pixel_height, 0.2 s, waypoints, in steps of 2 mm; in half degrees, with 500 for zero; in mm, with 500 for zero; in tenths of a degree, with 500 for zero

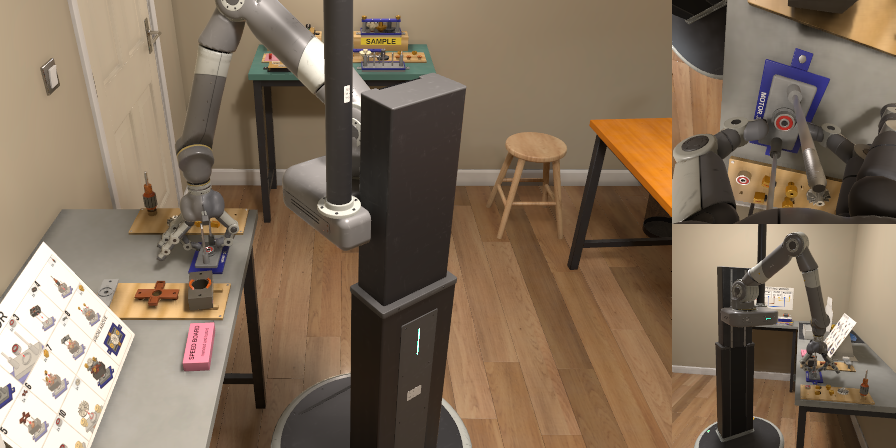R -348 1005 1461, 2 100 -2, -98 1 -21, 37, tips 0 -31 157, 30 123 158, 0 29 160, -30 123 159. Base. Camera 1863, 0 54 84, 100 1 0

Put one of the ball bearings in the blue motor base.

R207243435500500500499t500500500i500501499m500500500r500501499 B500500500
